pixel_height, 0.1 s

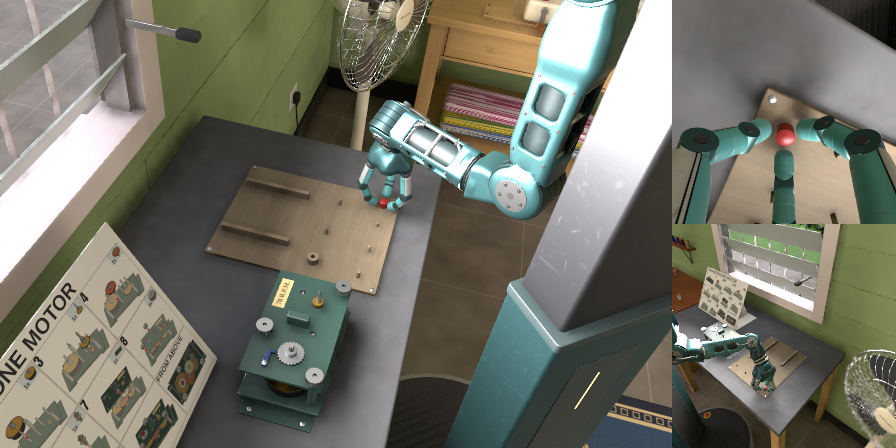R 178 870 976, 0 100 0, -32 0 -95, 26, tips 0 -22 152, 19 11 153, -18 10 153. Base. Camera 892, 6 70 71, 100 -9 0

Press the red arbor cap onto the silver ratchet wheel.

R383199017500500500474t500510500i495497499m505497499
